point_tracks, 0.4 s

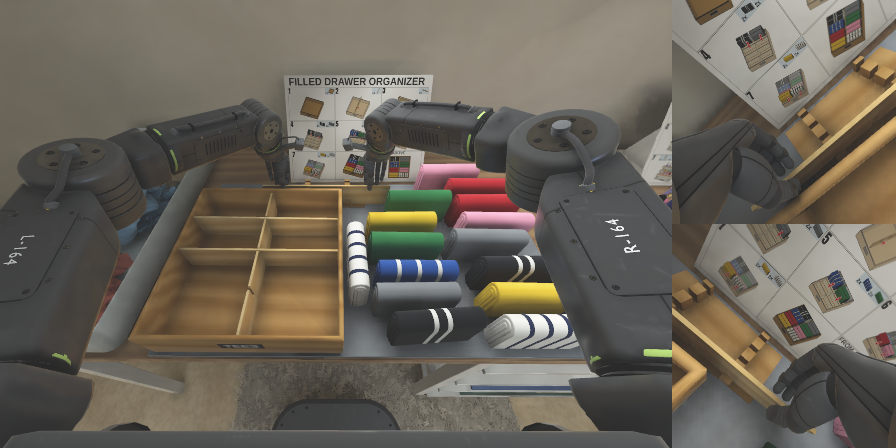R 89 -107 685, 0 85 53, 1 -53 85, 13, tips 12 27 105, 18 52 105, 4 52 105, -11 53 102, -23 55 91. L -141 -108 685, 0 85 53, -1 53 -85, 11, tips 13 -30 104, 18 -53 105, 3 -54 105, -10 -52 102, -23 -54 91. Base. Head 0 50. Camera 548, 0 -63 -77
0: (371.3, 137.8, 0.621)
1: (368.7, 185.8, 0.671)
2: (367.4, 181.0, 0.698)
3: (0.012, 0.027, 0.105)
4: (0.018, 0.052, 0.105)
5: (0.004, 0.052, 0.105)
6: (-0.011, 0.053, 0.102)
7: (-0.023, 0.055, 0.091)
10: (277.7, 137.7, 0.622)
11: (281.9, 185.5, 0.672)
12: (284.0, 180.9, 0.698)
13: (0.013, -0.030, 0.104)
14: (0.018, -0.053, 0.105)
15: (0.003, -0.054, 0.105)
16: (-0.010, -0.052, 0.102)
17: (-0.023, -0.054, 0.091)
base: (0.000, 0.000, 0.000)
head: (0.001, 0.879)

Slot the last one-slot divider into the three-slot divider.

0: (370.9, 141.6, 0.628)
1: (368.2, 188.7, 0.678)
2: (367.0, 183.8, 0.706)
3: (0.012, 0.026, 0.105)
6: (-0.010, 0.052, 0.102)
7: (-0.023, 0.054, 0.091)
10: (278.3, 141.3, 0.629)
11: (282.7, 187.7, 0.683)
12: (284.3, 184.0, 0.704)
13: (0.014, -0.036, 0.102)
14: (0.018, -0.050, 0.104)
15: (0.003, -0.051, 0.105)
16: (-0.010, -0.051, 0.102)
17: (-0.023, -0.052, 0.091)
